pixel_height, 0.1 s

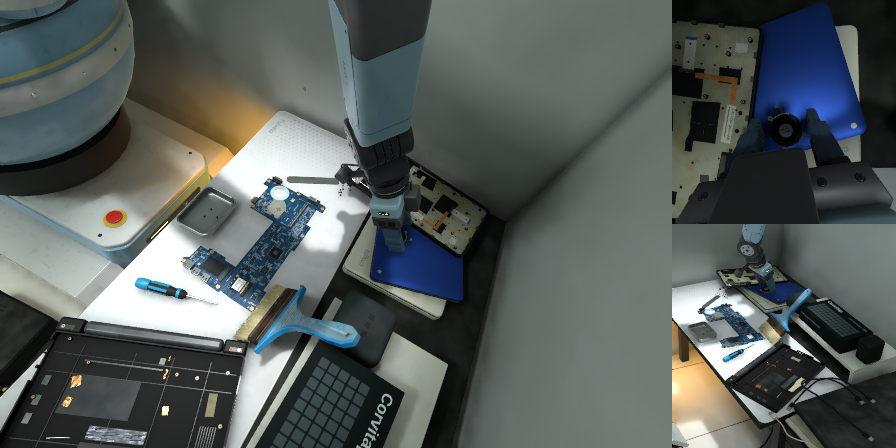R 217 536 350, 43 89 -15, -33 0 -94, 56. Camera 595, 14 82 55, 99 -17 0

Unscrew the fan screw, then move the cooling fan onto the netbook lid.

R400227072
